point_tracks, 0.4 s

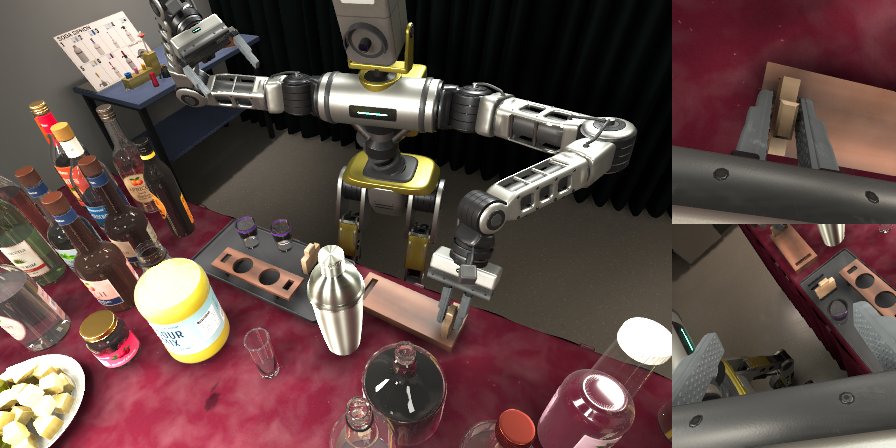R -218 -306 841, 64 77 -5, -75 61 -25, 110. L 208 172 741, -14 92 37, -83 -32 45, 20. Base. Camera 694, -9 -73 -68
0: (193.6, 32.1, 0.848)
1: (254.7, 59.1, 0.858)
2: (203.5, 91.7, 0.825)
10: (466.7, 259.1, 0.696)
11: (438.8, 312.7, 0.750)
12: (460.1, 322.0, 0.731)
base: (0.000, 0.000, 0.000)

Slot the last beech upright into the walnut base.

0: (193.5, 31.9, 0.847)
1: (254.7, 58.9, 0.857)
2: (203.4, 91.6, 0.825)
10: (467.6, 256.8, 0.694)
11: (435.5, 308.9, 0.751)
12: (465.3, 321.9, 0.726)
